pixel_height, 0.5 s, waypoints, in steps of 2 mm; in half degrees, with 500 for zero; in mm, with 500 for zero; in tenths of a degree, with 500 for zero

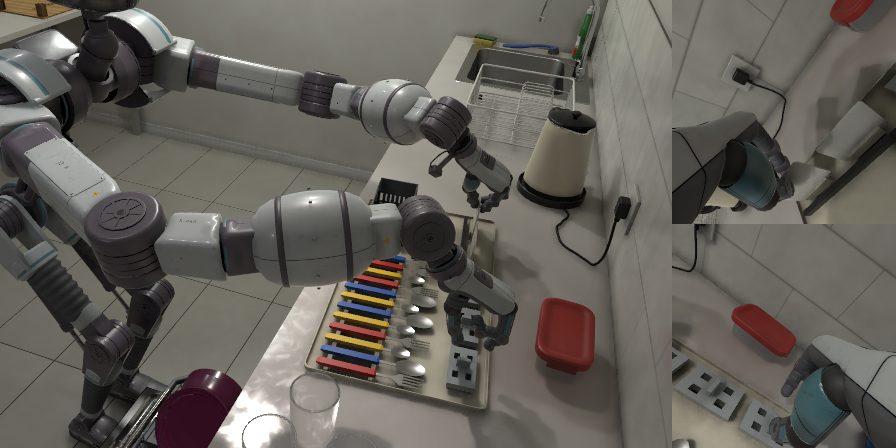R 287 717 739, 1 100 0, 97 -1 -22, 19, tips 22 31 153, 23 85 155, 8 55 93. L 383 709 1175, 8 91 41, -97 -3 25, 0, tips 22 -49 153, 30 -67 155, 5 -67 154. Base. Camera 1699, 4 56 83, 100 -7 0

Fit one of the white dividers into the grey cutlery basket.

R473337491500500500501t500500501i500500500m500500501 L453176525499536496501t503477491i499516493m501506497 B500500500
